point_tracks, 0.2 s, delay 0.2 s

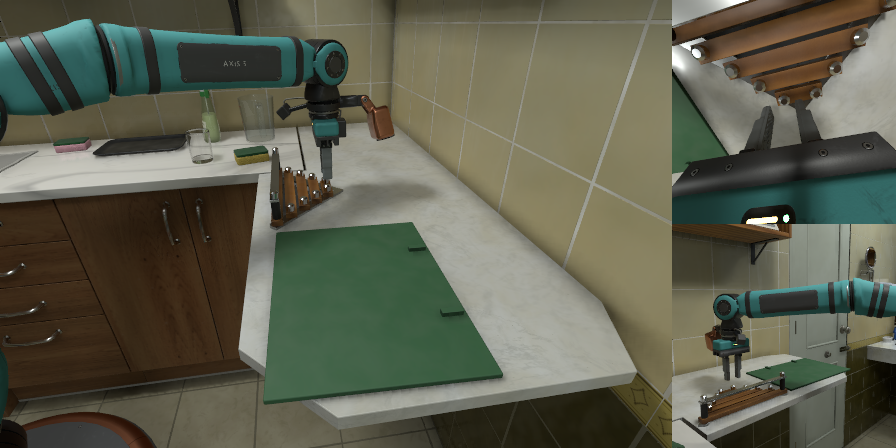R -21 -121 818, 3 87 49, -13 -49 86, 30. Camera 1270, -3 -87 -49
0: (323.0, 115.7, 0.759)
1: (326.8, 173.6, 0.796)
2: (324.4, 165.7, 0.839)

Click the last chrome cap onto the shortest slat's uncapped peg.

0: (325.3, 76.1, 0.670)
1: (329.5, 143.4, 0.707)
2: (326.6, 136.3, 0.750)
